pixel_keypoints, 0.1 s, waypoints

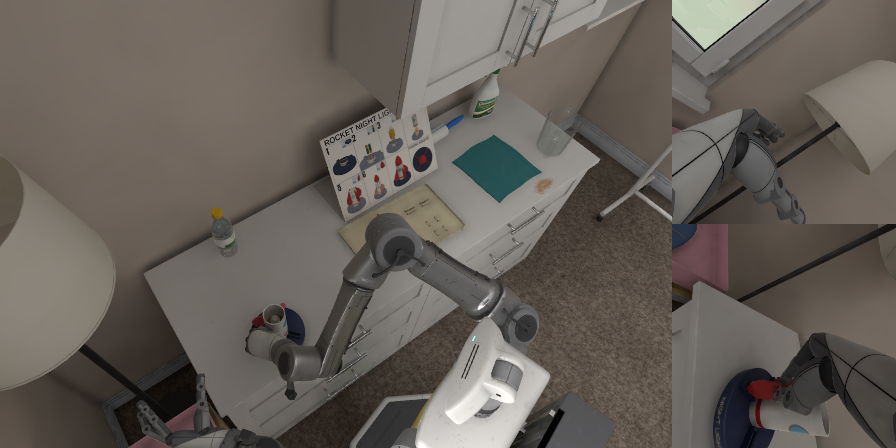R -181 311 1265, 6 4 100, -97 -21 7, 0, tips 17 41 134, 18 56 135, 7 49 68, -11 46 60. L -337 349 979, -49 -76 43, 87 -38 31, 104, tips 9 10 133, 25 -112 135, 7 -113 135, -11 -113 131. Base. Camera 1333, 2 -56 -83

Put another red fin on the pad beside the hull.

R422689500435675500428673500t502532484i507467481m500499501r500499501 L358833500365728500307773500 B500501500
